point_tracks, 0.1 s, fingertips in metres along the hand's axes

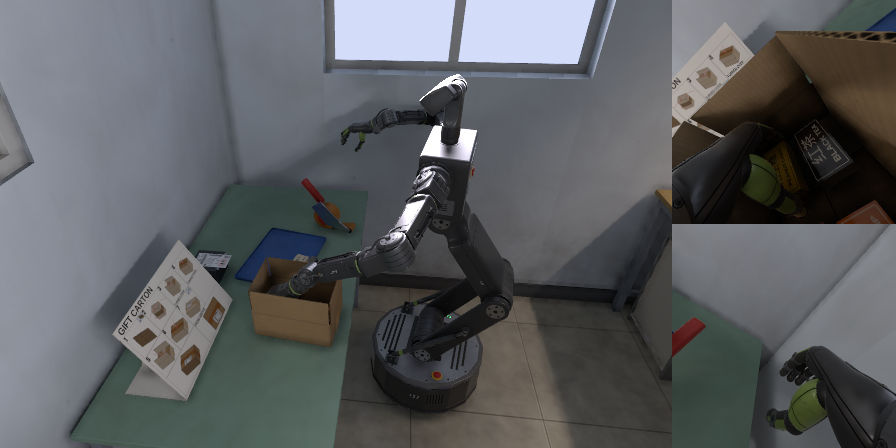R 64 -354 2067, -34 70 62, -88 -47 5, 50, tips 15 14 125, 21 80 126, 4 79 125, -12 80 122, -27 81 110. L -185 290 1551, -4 82 57, 97 17 -16, 90, tips 15 5 125, 21 -99 126, 4 -99 125, -13 -100 121, -28 -99 105. Base. Camera 1177, -1 -82 -57
0: (359.2, 122.2, 1.992)
1: (356.1, 148.2, 2.065)
2: (342.4, 141.0, 2.069)
3 thumb: (0.015, 0.014, 0.125)
4 index: (0.021, 0.080, 0.126)
5 middle: (0.004, 0.079, 0.125)
6 ring: (-0.012, 0.080, 0.122)
7 little: (-0.027, 0.081, 0.110)
10: (279.4, 282.4, 1.482)
11: (295.8, 312.0, 1.542)
12: (265.0, 305.6, 1.560)
13 thumb: (0.015, 0.005, 0.125)
14 index: (0.021, -0.099, 0.126)
15 middle: (0.004, -0.099, 0.125)
16 ring: (-0.013, -0.100, 0.121)
17 little: (-0.028, -0.099, 0.105)
base: (0.000, 0.000, 0.000)

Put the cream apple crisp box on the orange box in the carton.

0: (359.1, 122.2, 1.993)
1: (356.1, 148.2, 2.065)
2: (342.3, 141.0, 2.069)
5 middle: (0.004, 0.080, 0.125)
10: (278.6, 275.8, 1.466)
11: (295.1, 306.0, 1.525)
12: (264.1, 299.6, 1.543)
17 little: (-0.028, -0.100, 0.105)
